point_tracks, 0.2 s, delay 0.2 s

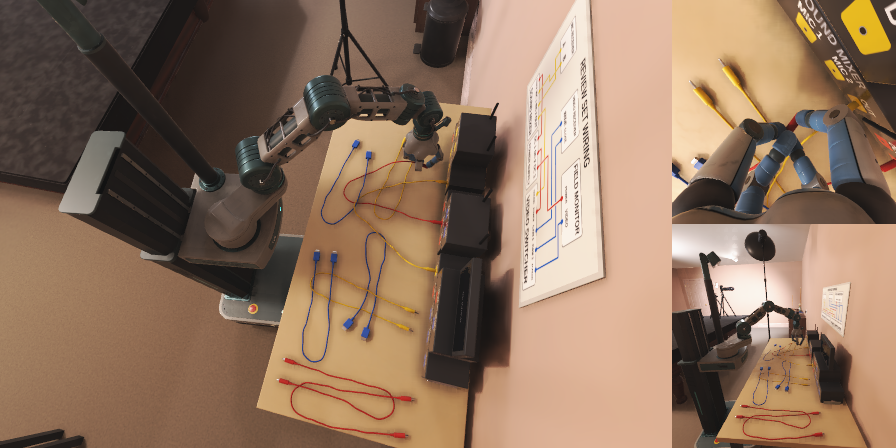R 280 -208 1146, 14 38 91, -17 92 -36, 1, tips 0 -10 158, 34 0 158, 0 10 158, 8 0 142. Base. Camera 1064, -10 -37 -92
0: (420.9, 140.2, 1.036)
1: (417.9, 159.1, 1.150)
2: (417.4, 164.3, 1.142)
3: (0.000, -0.010, 0.158)
4: (0.034, 0.000, 0.158)
5: (0.000, 0.010, 0.158)
6: (0.008, 0.000, 0.142)
base: (0.000, 0.000, 0.000)

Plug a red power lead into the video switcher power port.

0: (413.2, 162.5, 0.991)
1: (416.0, 180.5, 1.099)
2: (415.4, 185.9, 1.092)
3: (0.000, -0.003, 0.155)
4: (0.033, 0.000, 0.158)
5: (0.000, 0.002, 0.153)
6: (0.007, 0.000, 0.142)
